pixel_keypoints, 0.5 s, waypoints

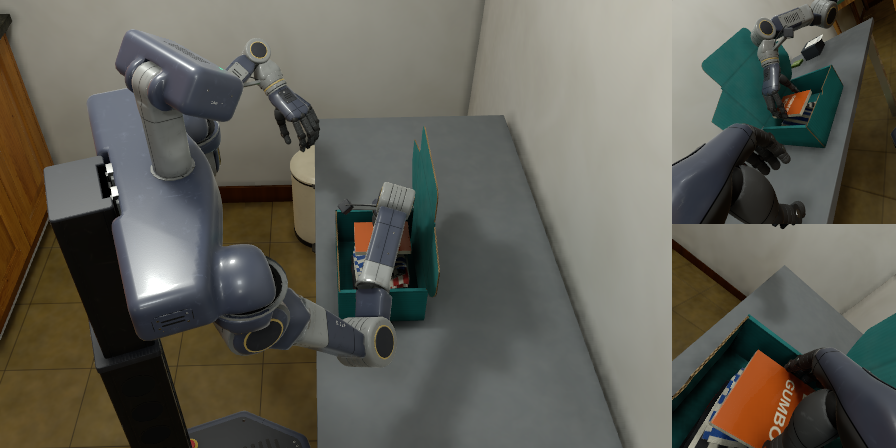R 104 27 1609, 0 73 68, -2 -68 73, 96, tips 15 -8 124, 21 103 125, 4 104 125, -12 103 122, -28 99 105. L -101 -206 1728, 15 81 57, -69 -32 65, 47, tips 15 -16 125, 21 -77 126, 4 -78 125, -13 -78 122, -28 -80 109. Base. Camera 2044, 0 -72 -69

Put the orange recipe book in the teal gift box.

R545461505545541508541496501t500522503i500486503m500495500r501494501l500500500 L450313500450372502469383499t500499500i500500500m500500501r500500500l500500500 B500500500
